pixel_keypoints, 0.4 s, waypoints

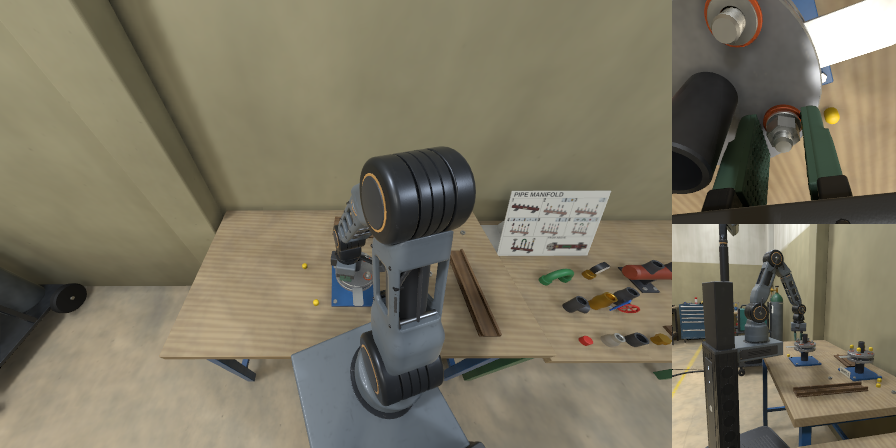R 33 158 720, 0 67 74, -15 73 -67, 25. Base. Head -21 48. Camera 1610, 0 -67 -74

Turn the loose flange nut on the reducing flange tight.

R511539500505565495514579505 B500500500
